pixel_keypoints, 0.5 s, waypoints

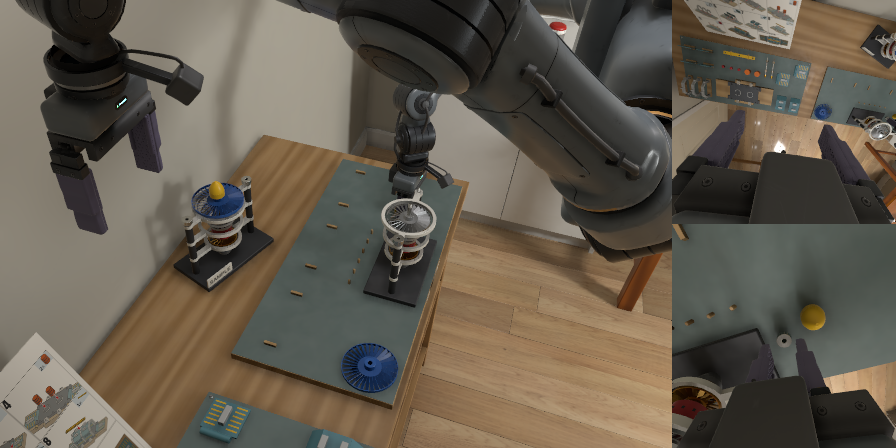R 164 -33 1473, -3 74 67, 45 -59 67, 30. L -221 -37 646, -3 73 68, 32 -64 70, 94. Base. Camera 1042, 3 -73 -68

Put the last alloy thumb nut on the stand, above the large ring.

R573437518563505517571486517 L259292500
